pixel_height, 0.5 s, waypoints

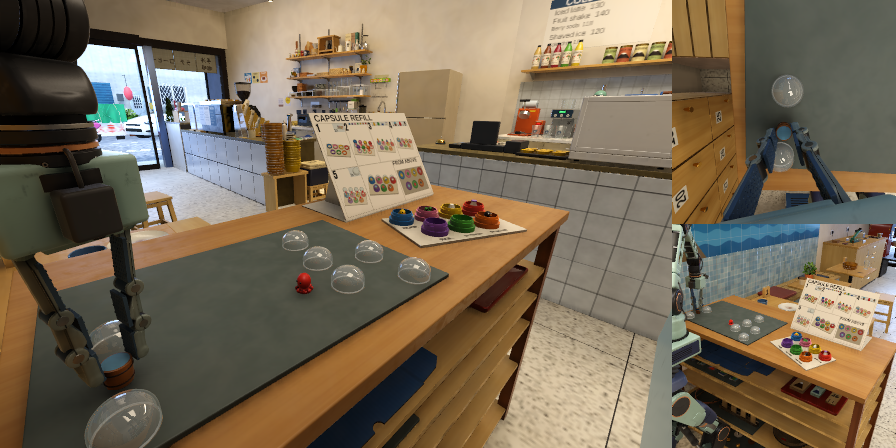R -216 216 234, -1 100 1, 51 0 86, 27. Base. Camera 272, 0 35 94, 100 -1 0

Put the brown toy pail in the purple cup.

R186273106499511500495 B500500500
